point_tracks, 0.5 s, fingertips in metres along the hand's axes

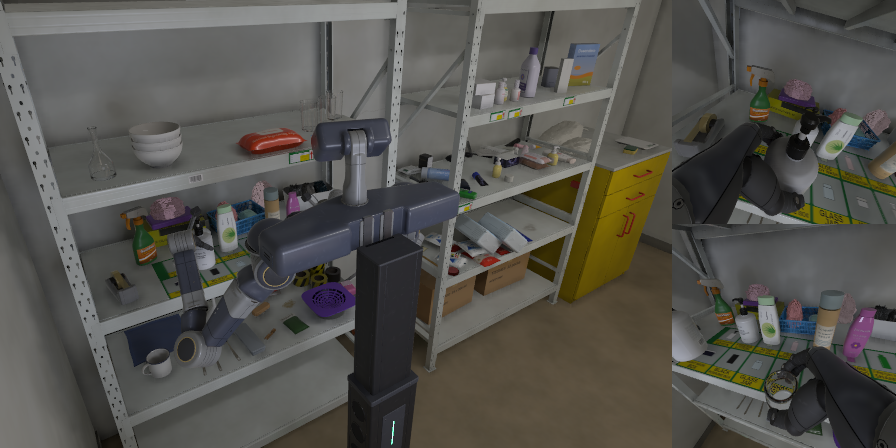R -179 49 1638, -53 85 7, -55 -41 73, 42, tips 15 16 124, 23 72 125, 6 75 125, -10 43 55, -22 42 51. L -452 70 1521, 37 27 89, 88 22 -43, 70, tips 15 -5 125, 24 -90 126, 6 -90 125, -10 -43 56, -22 -42 51. Base. Camera 942, 0 -88 -47
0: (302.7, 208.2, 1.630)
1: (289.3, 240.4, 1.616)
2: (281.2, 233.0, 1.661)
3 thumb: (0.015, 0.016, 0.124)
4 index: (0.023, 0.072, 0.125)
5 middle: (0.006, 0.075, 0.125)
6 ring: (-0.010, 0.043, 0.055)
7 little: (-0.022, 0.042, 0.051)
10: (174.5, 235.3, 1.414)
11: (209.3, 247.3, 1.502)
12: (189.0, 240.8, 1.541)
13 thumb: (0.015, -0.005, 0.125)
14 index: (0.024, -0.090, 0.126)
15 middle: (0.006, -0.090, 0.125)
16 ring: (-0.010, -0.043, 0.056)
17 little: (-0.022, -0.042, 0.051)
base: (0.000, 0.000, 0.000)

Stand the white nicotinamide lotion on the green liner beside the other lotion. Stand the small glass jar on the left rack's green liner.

0: (274.5, 213.7, 1.658)
1: (259.9, 244.3, 1.651)
2: (254.4, 238.4, 1.685)
3 thumb: (0.018, 0.051, 0.115)
4 index: (0.022, 0.057, 0.121)
5 middle: (0.006, 0.056, 0.118)
10: (159.7, 234.1, 1.487)
11: (190.0, 243.6, 1.587)
12: (171.9, 240.2, 1.610)
13 thumb: (0.019, -0.041, 0.119)
14 index: (0.023, -0.073, 0.125)
15 middle: (0.005, -0.072, 0.122)
16 ring: (-0.011, -0.043, 0.056)
17 little: (-0.022, -0.042, 0.050)
